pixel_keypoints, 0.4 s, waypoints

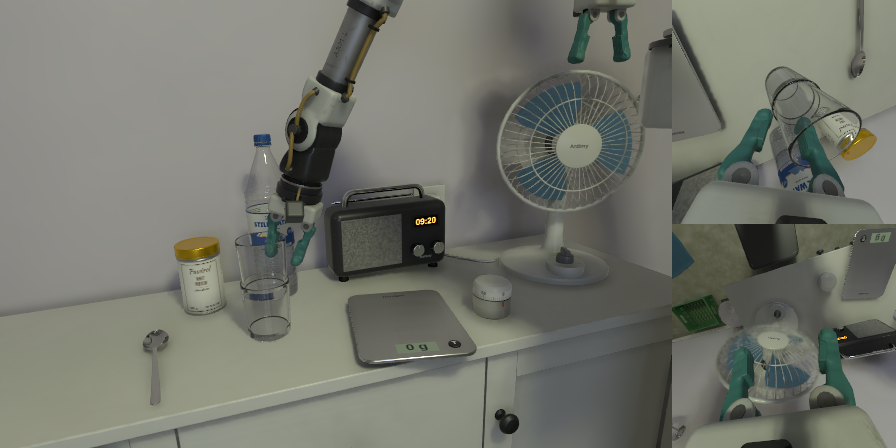R 408 -262 672, 6 96 26, -96 12 -25, 72. L -80 44 683, -25 91 32, -94 -31 15, 26. Camera 360, -5 -96 -26

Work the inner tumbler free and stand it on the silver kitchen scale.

R769129500784245500736247500 L465433500443537497454543503
